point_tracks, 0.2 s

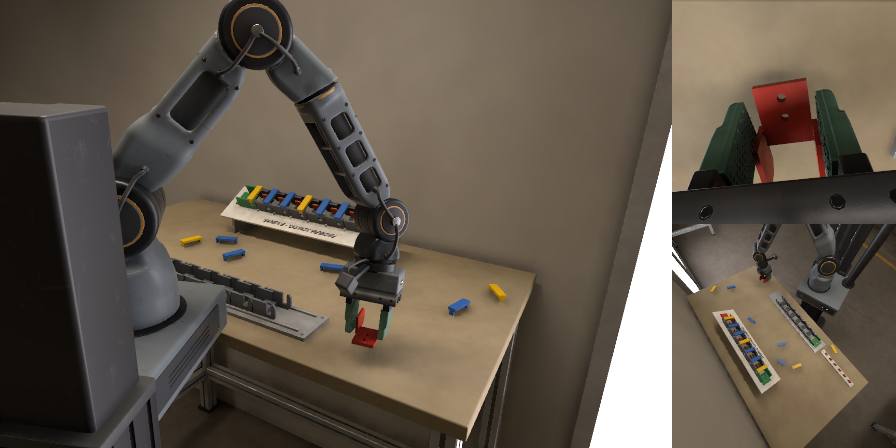R 53 174 822, -11 98 14, -94 -15 30, 45. Base. Camera 489, 3 -95 -33
0: (374.9, 256.4, 0.805)
1: (384.9, 329.5, 0.812)
2: (348.0, 321.3, 0.832)
base: (0.000, 0.000, 0.000)

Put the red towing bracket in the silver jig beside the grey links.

0: (354.2, 246.1, 0.825)
1: (365.3, 315.3, 0.840)
2: (333.3, 313.3, 0.839)
